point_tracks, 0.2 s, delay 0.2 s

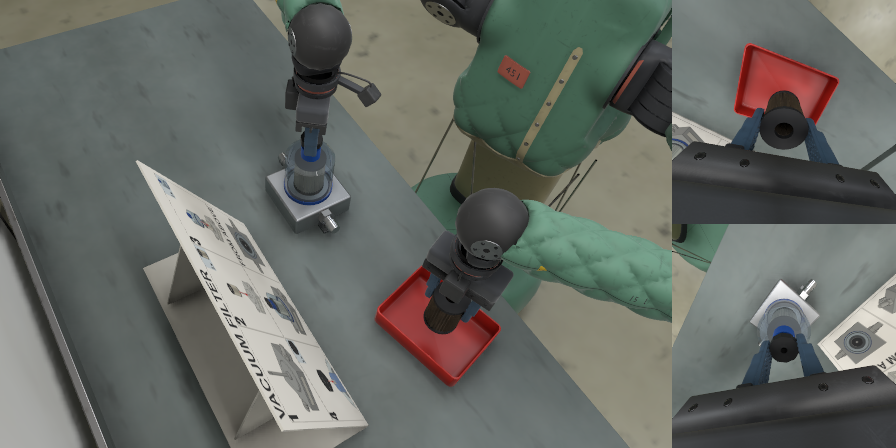R -40 -142 974, -9 56 82, -9 82 -57, 34. L 173 118 882, -9 56 82, 79 54 -29, 54. Camera 897, 9 -56 -82
0: (315.2, 84.5, 0.876)
1: (312.8, 126.8, 0.990)
2: (309.1, 150.6, 0.959)
10: (471.0, 259.9, 0.783)
11: (470.0, 314.5, 0.871)
12: (428.4, 286.4, 0.893)

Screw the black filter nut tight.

0: (315.2, 83.8, 0.872)
1: (314.4, 121.0, 0.994)
2: (307.8, 155.9, 0.949)
10: (471.0, 261.2, 0.785)
11: (467.2, 313.8, 0.874)
12: (430.9, 289.1, 0.893)
